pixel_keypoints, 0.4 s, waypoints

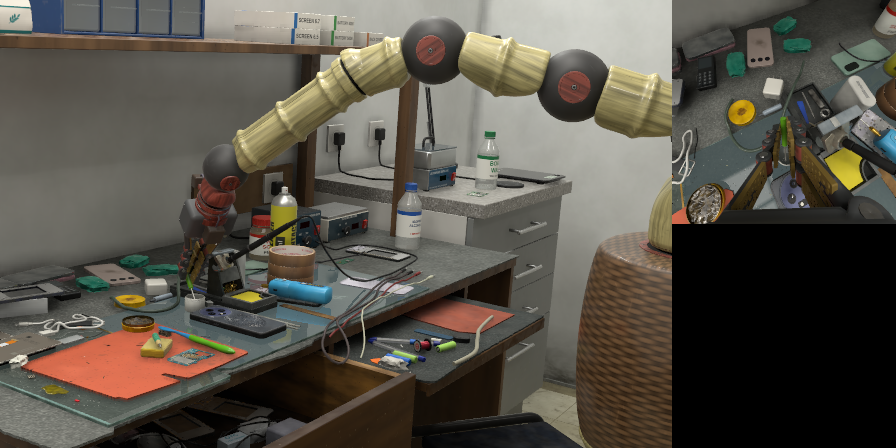R -286 89 1805, -34 68 65, 86 -6 51, 9. Camera 599, 5 -98 -20

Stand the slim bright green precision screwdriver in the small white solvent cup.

R367510502348575501359573500
